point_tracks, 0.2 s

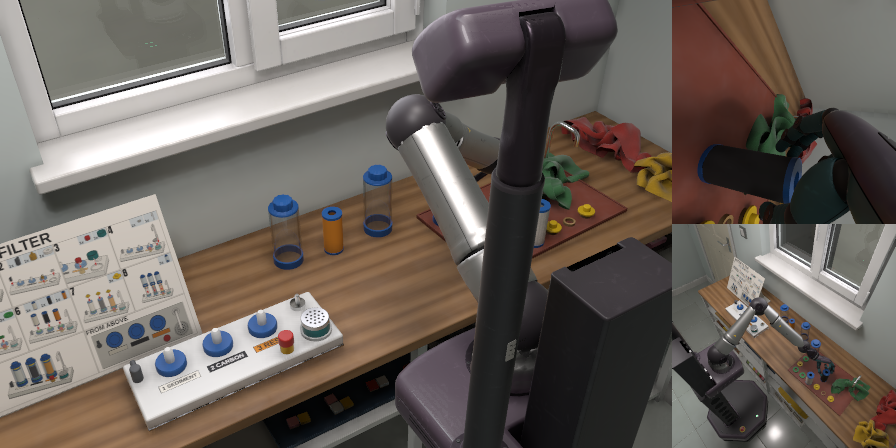R 452 -93 1688, 72 52 46, -7 -60 79, 52, tips 14 13 124, 24 80 125, 6 79 125, -10 43 57, -22 41 51. Base. Camera 1868, -4 -79 -61
0: (497.2, 154.0, 1.633)
1: (533.4, 191.9, 1.660)
2: (524.8, 174.5, 1.717)
3: (0.014, 0.013, 0.124)
4: (0.024, 0.080, 0.125)
5: (0.006, 0.079, 0.125)
6: (-0.010, 0.043, 0.057)
7: (-0.022, 0.041, 0.051)
base: (0.000, 0.000, 0.000)

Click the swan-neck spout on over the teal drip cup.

0: (497.5, 153.4, 1.633)
1: (534.0, 191.9, 1.657)
2: (524.8, 173.5, 1.718)
3: (0.015, 0.011, 0.124)
4: (0.024, 0.083, 0.125)
5: (0.006, 0.083, 0.125)
6: (-0.010, 0.041, 0.062)
7: (-0.021, 0.039, 0.056)
